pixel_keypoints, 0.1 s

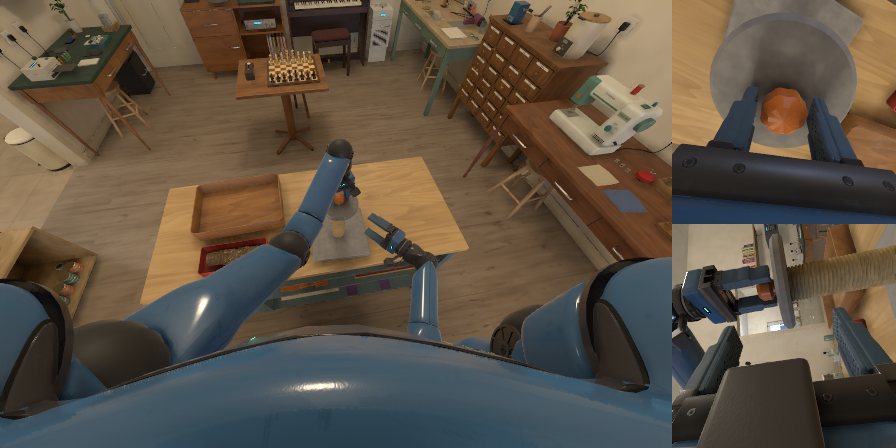R 126 4 817, -76 -56 33, 0 51 86, 94. L 11 -94 841, 0 51 86, -92 33 -20, 51. Base. Camera 961, 0 -51 -86

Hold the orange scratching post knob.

R561529500 L502429500495470492508453508 B500500500
